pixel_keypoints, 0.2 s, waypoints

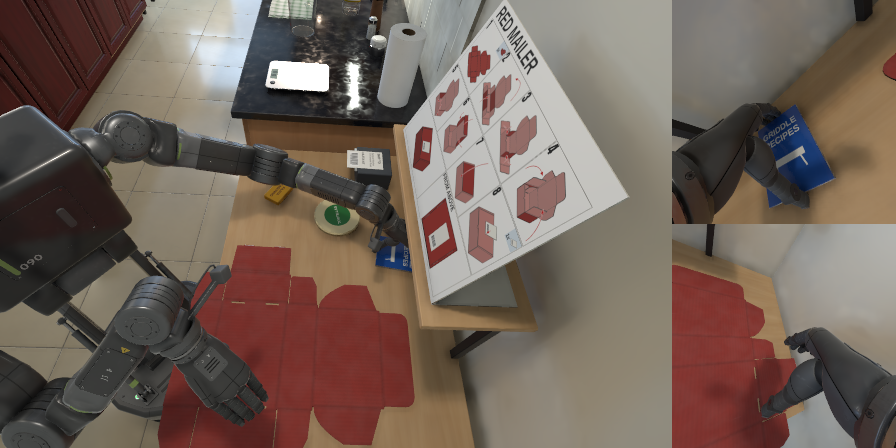R -176 273 604, -8 56 82, 80 53 -29, 96, tips 15 -12 123, 21 106 124, 4 106 125, -13 107 122, -28 104 102. L 184 89 976, -3 57 82, -99 -16 7, 96, tips 16 26 114, 21 -114 119, 6 -115 122, -12 -114 117, -28 -103 103. Base. Camera 1647, 7 -56 -82

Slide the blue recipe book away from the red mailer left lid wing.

R389704500 L567500522539535512578535528t499499501i500506502m499511503r500502501l500500500 B500500500
